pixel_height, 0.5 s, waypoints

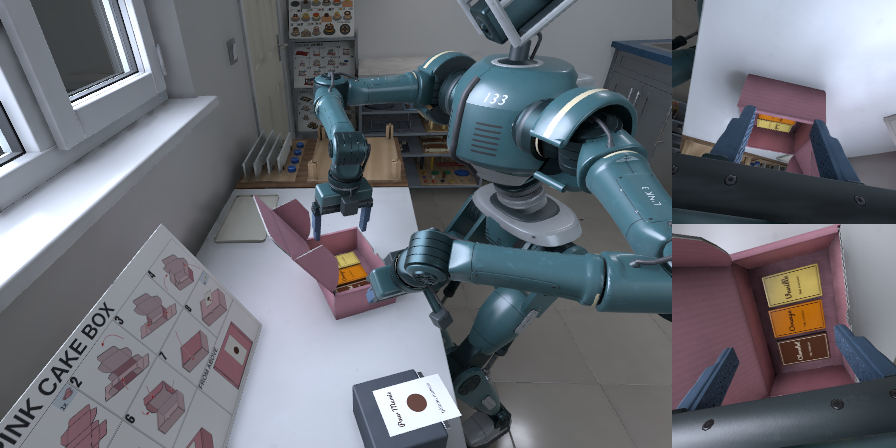R -10 488 733, -10 98 15, 94 4 35, 99. L 77 513 552, -19 82 54, -94 0 -34, 57. Base. Camera 641, -2 54 84, 100 4 0

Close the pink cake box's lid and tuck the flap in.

R304191264473498516500 L385290126 B500500500
